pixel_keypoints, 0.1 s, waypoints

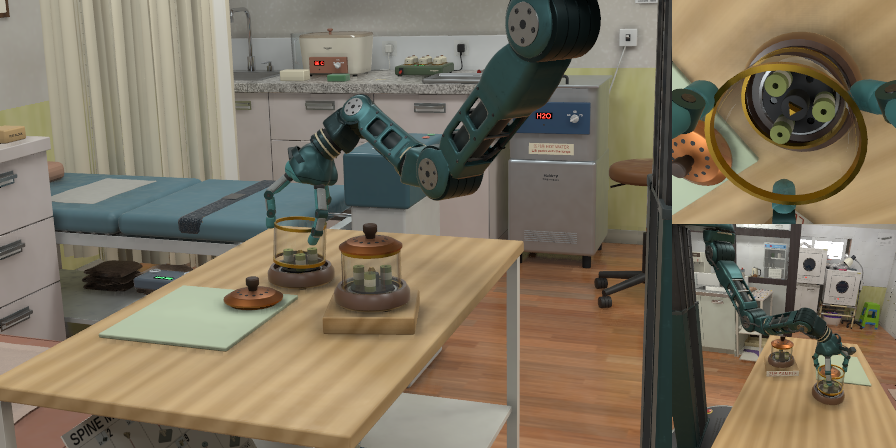R -68 8 1985, -20 95 25, 98 21 1, 94, tips 0 -55 152, 48 28 152, -48 28 153. Base. Camera 1385, -4 -97 -24

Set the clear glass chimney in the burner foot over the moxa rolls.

R477417500438499500490516500t500510499i486491498m515491499 B500500500
